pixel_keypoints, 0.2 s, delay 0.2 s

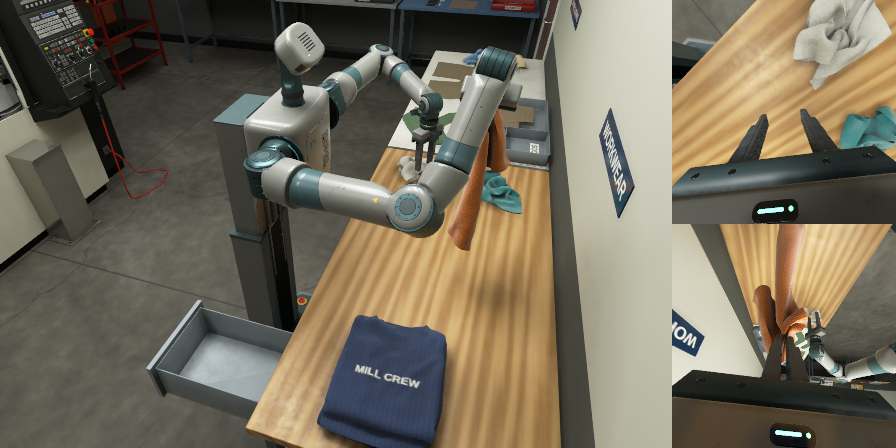R 392 -277 1167, 24 18 95, -92 -26 28, 8. L 352 -239 1788, 2 77 63, 75 -43 50, 60. Base. Camera 1941, -2 -77 -63

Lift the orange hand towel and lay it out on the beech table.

R647295496648325498640323496 L589370500 B500500500
